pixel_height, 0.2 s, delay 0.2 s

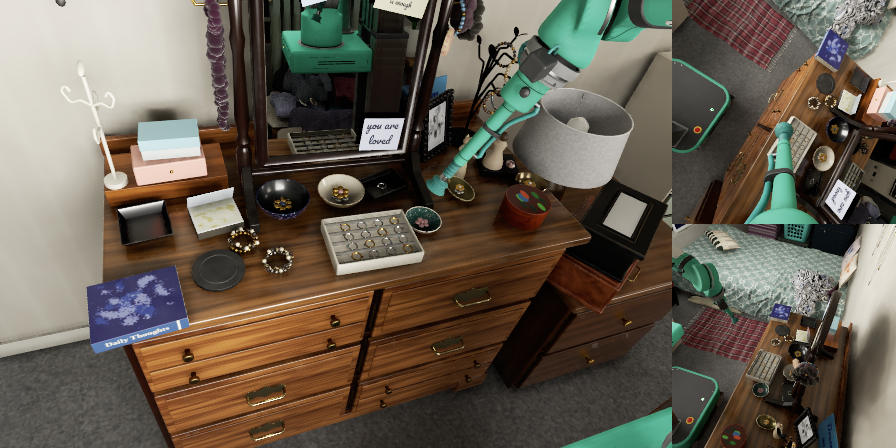R 187 435 525, -40 92 0, -81 -35 47, 40. Camera 739, 6 71 71, 100 -9 0

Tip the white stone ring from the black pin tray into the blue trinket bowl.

R428188267526520492500
